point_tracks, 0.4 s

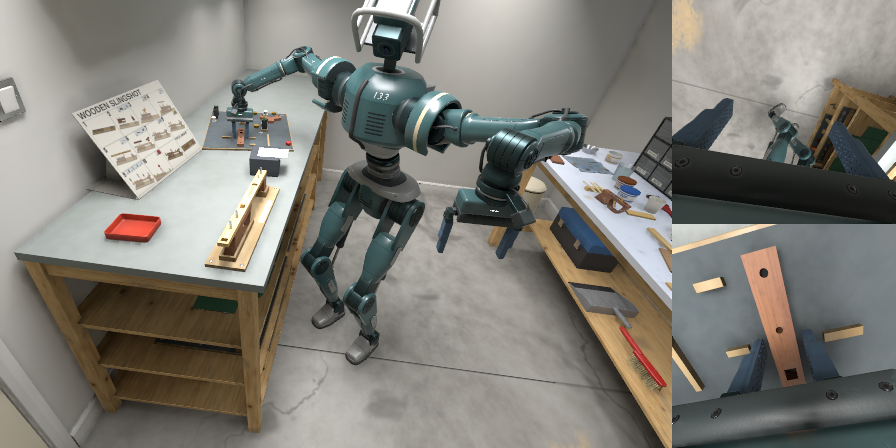R -431 -400 1616, -11 81 58, -98 2 -22, 42. L 267 48 704, -10 80 59, -99 -10 -2, 110. Base. Camera 690, 10 -81 -58
0: (238.9, 108.4, 1.547)
1: (247.0, 135.0, 1.622)
2: (232.9, 134.5, 1.609)
10: (491.6, 196.0, 0.634)
11: (437.7, 244.2, 0.703)
12: (502.5, 250.7, 0.706)
base: (0.000, 0.000, 0.000)

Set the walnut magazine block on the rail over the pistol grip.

0: (238.9, 108.5, 1.547)
1: (244.0, 134.9, 1.620)
2: (235.9, 134.6, 1.612)
